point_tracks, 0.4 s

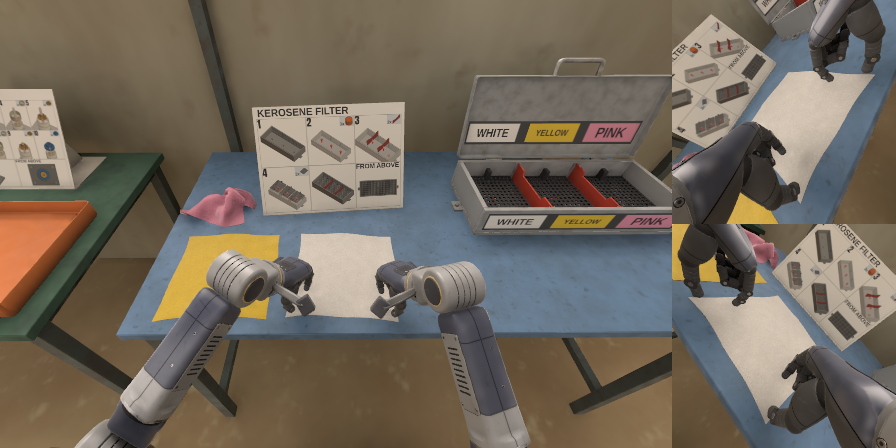R 114 167 656, 0 70 71, -38 -66 65, 28, tips 15 17 124, 15 77 126, 6 43 74, -10 40 66, -21 39 59. L -81 161 662, 0 70 71, -48 62 -62, 28, tips 15 -17 124, 15 -77 125, 6 -44 74, -10 -40 66, -21 -39 59. Base. Head 0 45. Camera 616, 0 -70 -71
0: (395.0, 266.2, 0.570)
1: (392.7, 308.4, 0.640)
2: (381.9, 290.3, 0.671)
3: (0.015, 0.017, 0.124)
4: (0.015, 0.077, 0.126)
5: (0.006, 0.043, 0.074)
6: (-0.010, 0.040, 0.066)
7: (-0.021, 0.039, 0.059)
10: (293.1, 262.8, 0.577)
11: (292.1, 304.4, 0.647)
12: (304.2, 287.5, 0.677)
13: (0.015, -0.017, 0.124)
14: (0.015, -0.077, 0.125)
15: (0.006, -0.044, 0.074)
16: (-0.010, -0.040, 0.066)
17: (-0.021, -0.039, 0.059)
base: (0.000, 0.000, 0.000)
head: (-0.002, 0.786)

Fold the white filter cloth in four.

0: (393.6, 269.2, 0.577)
1: (391.5, 310.6, 0.646)
2: (380.9, 292.6, 0.678)
4: (0.015, 0.077, 0.125)
6: (-0.010, 0.040, 0.065)
10: (293.5, 265.6, 0.583)
11: (292.5, 306.5, 0.653)
12: (304.4, 289.6, 0.683)
